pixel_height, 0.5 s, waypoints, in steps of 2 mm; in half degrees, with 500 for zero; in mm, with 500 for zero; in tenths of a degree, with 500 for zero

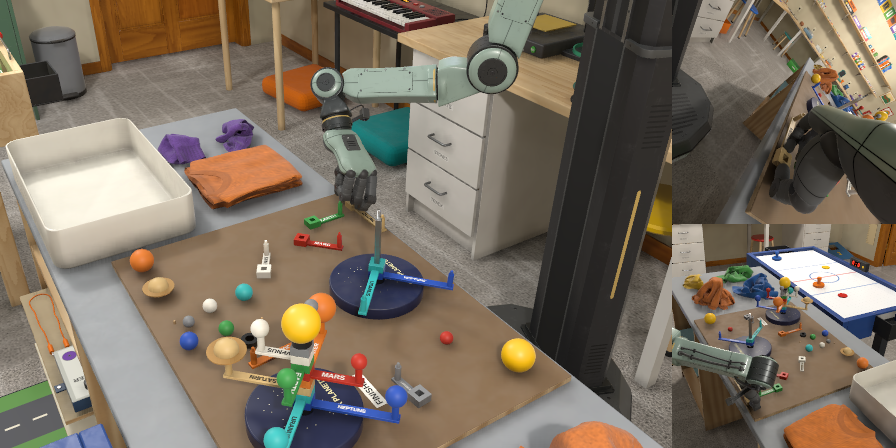R 30 767 1296, -15 98 -15, 52 -5 -85, 10, tips 22 36 127, 24 76 129, 8 52 84, -13 49 75. Base. Camera 1543, 0 53 85, 100 0 0

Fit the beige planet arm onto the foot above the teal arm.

R350196401500500500490t500504500i500496500m500500493r500502494
